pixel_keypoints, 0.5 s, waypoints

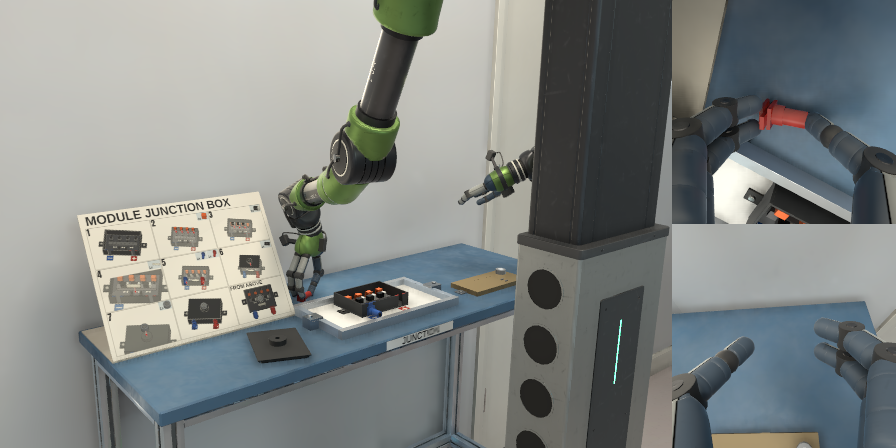R 369 -68 1847, -52 41 75, 78 -15 61, 50, tips 0 -34 145, 12 33 147, -12 33 147. L -75 162 1650, -12 99 6, 52 1 85, 34, tips 0 25 145, 12 -26 146, -12 -26 147. Base. Camera 1434, 0 -97 -24

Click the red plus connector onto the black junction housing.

R664431500624465498643459501t500500500i500500500m500500500 L474514497473586494464588501t500486495i500513497m500512497 B500500500
